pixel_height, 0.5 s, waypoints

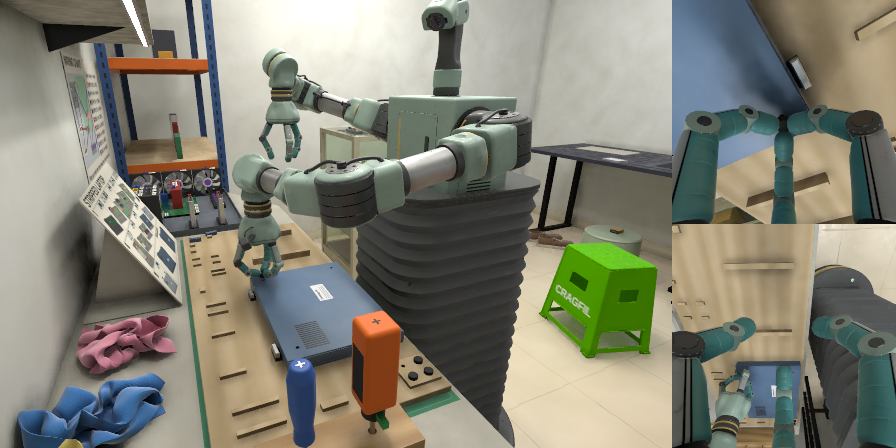R -149 190 1134, 0 100 0, 99 0 -14, 60, tips 0 -38 146, 33 19 147, -33 19 147. L -172 416 819, 0 100 0, -92 0 -38, 9, tips 0 12 133, 11 -7 132, -11 -6 133. Base. Camera 467, 0 33 94, 100 0 0

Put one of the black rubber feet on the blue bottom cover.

R284154277500500500501t500500500i500500500m500500500 L262276046500499500491t500496498i494504496m505501497 B500500500
